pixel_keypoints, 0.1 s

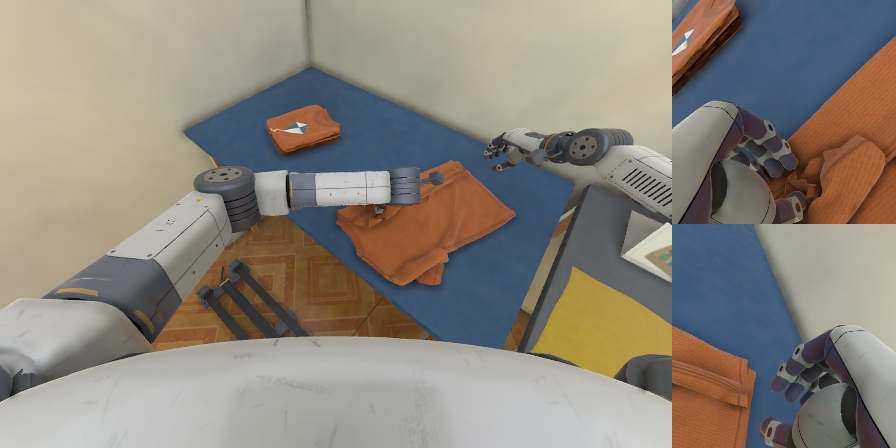R 445 -177 663, -7 32 94, -27 -92 29, 21, tips 15 29 124, 21 65 125, 4 65 125, -13 65 122, -27 67 110. L 110 -52 679, 0 55 84, 32 79 -52, 20, tips 15 -30 123, 21 -64 125, 4 -66 125, -13 -62 122, -28 -63 109. Base. Head 0 57. Camera 564, 0 -54 -84

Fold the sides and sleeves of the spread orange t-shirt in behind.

R691362500657412502653398498t500500500i500500500m500501500r500500500l500500500 L543430506540483502533464508t500503501i500497500m500499500r500495500l500494500
